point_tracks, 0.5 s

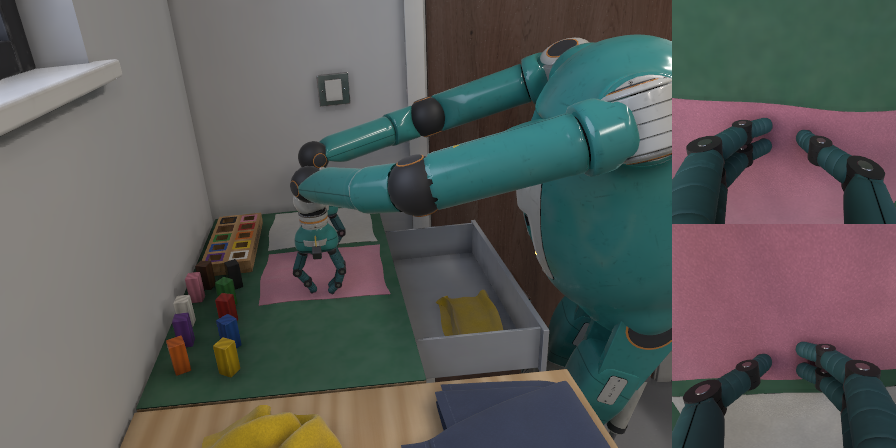R -31 59 1337, 8 91 42, -100 8 3, 23, tips 0 -21 146, 12 20 147, -12 20 146. L -30 133 1174, 10 91 41, -99 10 3, 23, tips 0 21 145, 12 -19 146, -12 -19 147. Base. Camera 1415, -10 -91 -41
0: (317.6, 202.0, 1.287)
1: (331.0, 246.2, 1.337)
2: (313.6, 247.5, 1.338)
3: (0.000, -0.021, 0.146)
4: (0.012, 0.020, 0.147)
5: (-0.012, 0.020, 0.146)
10: (314.7, 234.6, 1.125)
11: (311.5, 285.3, 1.175)
12: (331.3, 283.4, 1.173)
13: (0.000, 0.021, 0.145)
14: (0.012, -0.019, 0.146)
15: (-0.012, -0.019, 0.147)
base: (0.000, 0.000, 0.000)

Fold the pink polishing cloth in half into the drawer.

0: (317.6, 203.5, 1.289)
1: (329.8, 247.6, 1.338)
2: (315.0, 248.8, 1.339)
3: (0.000, -0.016, 0.144)
4: (0.012, 0.015, 0.145)
5: (-0.012, 0.016, 0.145)
10: (314.9, 235.9, 1.126)
11: (315.3, 286.2, 1.176)
12: (327.9, 284.9, 1.175)
13: (0.000, 0.017, 0.145)
14: (0.012, -0.015, 0.146)
15: (-0.012, -0.015, 0.146)
